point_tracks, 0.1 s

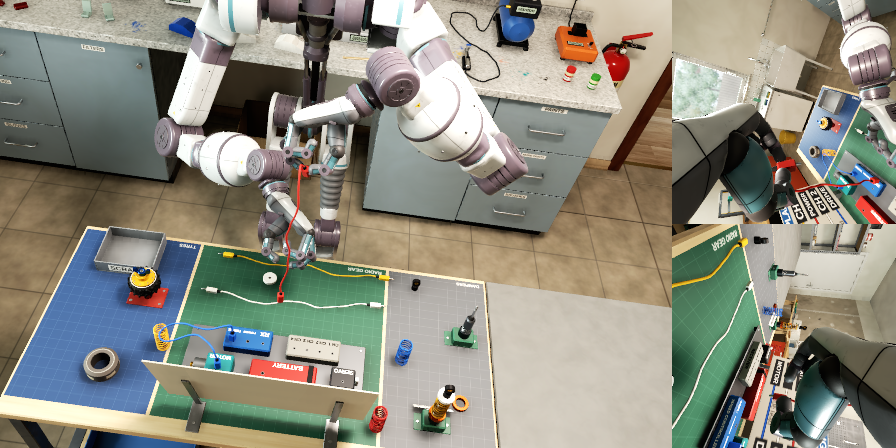R -127 99 1427, -32 92 -21, 94 28 -22, 12, tips 24 35 133, 26 81 135, 8 55 93. L -64 -100 1174, -28 93 23, 93 33 -16, 2, tips 25 -41 133, 27 -71 136, 9 -55 85. Base. Camera 1293, 10 -66 -74
0: (298.4, 218.2, 1.453)
1: (275.1, 262.8, 1.430)
2: (287.5, 266.8, 1.423)
3: (0.024, 0.035, 0.133)
4: (0.026, 0.081, 0.135)
5: (0.008, 0.055, 0.093)
10: (319.4, 111.8, 1.146)
11: (307.4, 173.4, 1.173)
12: (297.2, 169.9, 1.176)
13: (0.025, -0.041, 0.133)
14: (0.027, -0.071, 0.136)
15: (0.009, -0.055, 0.085)
base: (0.000, 0.000, 0.000)

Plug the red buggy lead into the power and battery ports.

3: (0.025, 0.035, 0.133)
10: (319.4, 111.8, 1.146)
11: (307.0, 173.2, 1.173)
12: (297.6, 170.0, 1.176)
13: (0.025, -0.043, 0.132)
14: (0.027, -0.068, 0.135)
15: (0.009, -0.055, 0.084)
